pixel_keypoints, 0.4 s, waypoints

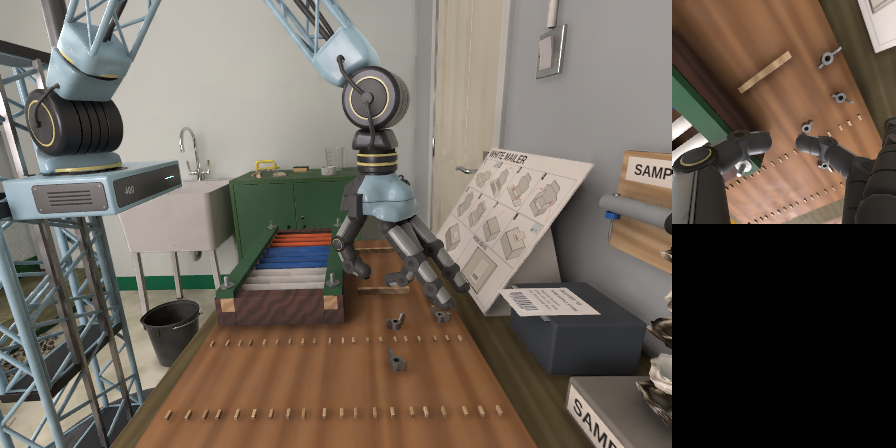R 68 91 569, 4 96 28, 78 15 -61, 28, tips 0 -27 158, 30 125 157, 0 24 160, -30 125 157. Camera 322, -5 -96 -27

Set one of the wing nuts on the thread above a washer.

R559500444544605448575618445t500500500i500499501m500500500r500500500
